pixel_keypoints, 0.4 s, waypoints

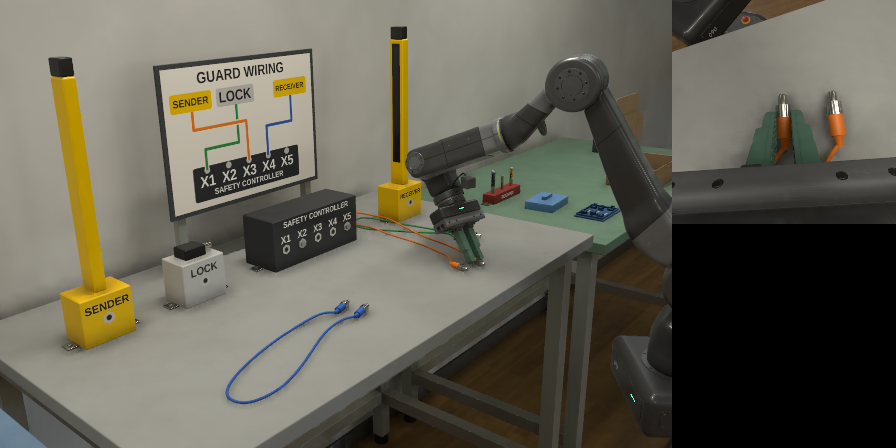R 301 71 1524, 35 91 -22, -84 20 -51, 13. Base. Camera 569, -3 -95 -31

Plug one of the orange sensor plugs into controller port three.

R614437495629514485620515493
